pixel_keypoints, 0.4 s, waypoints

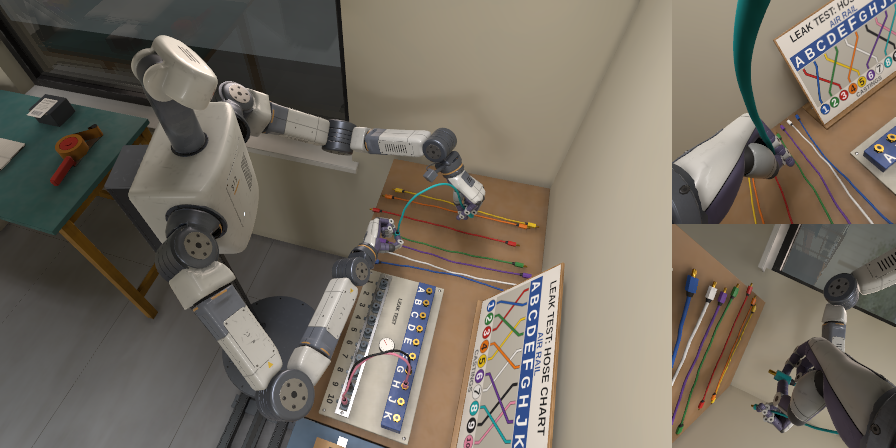R 177 26 1211, 92 -12 38, -33 -74 59, 1, tips 18 36 106, 19 57 108, 6 45 63, -10 43 55, -22 42 51. L 353 -17 1231, 1 73 68, -86 -34 39, 0, tips 9 -52 119, 19 -36 120, 6 -46 62, -10 -43 56, -22 -42 51. Base. Camera 1203, -8 -58 -81

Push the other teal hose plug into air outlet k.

R531528449570518462568514458t503525482i506474479m500499500r500500500l501500500 L622467550617505556623509555t508492497i502508496m500501500r499500500l501500500 B500500500
